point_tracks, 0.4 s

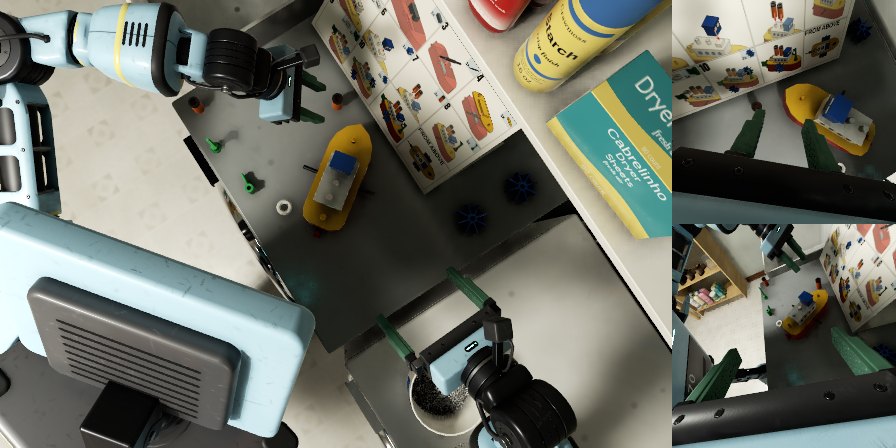R 116 105 745, -51 -57 65, 83 -52 21, 110. L -33 -209 927, 55 10 83, -4 100 -9, 46. Base. Camera 1069, 0 -8 -100
0: (478.4, 362.5, 0.668)
1: (381.0, 325.2, 0.732)
2: (455.9, 273.8, 0.759)
10: (270.7, 79.7, 0.828)
11: (315.1, 120.5, 0.924)
12: (316.9, 83.2, 0.930)
base: (0.000, 0.000, 0.000)

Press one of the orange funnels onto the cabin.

0: (478.4, 362.2, 0.668)
1: (380.9, 324.9, 0.732)
2: (455.9, 273.6, 0.759)
10: (269.9, 82.1, 0.890)
11: (319.8, 109.6, 0.982)
12: (313.1, 75.3, 0.988)
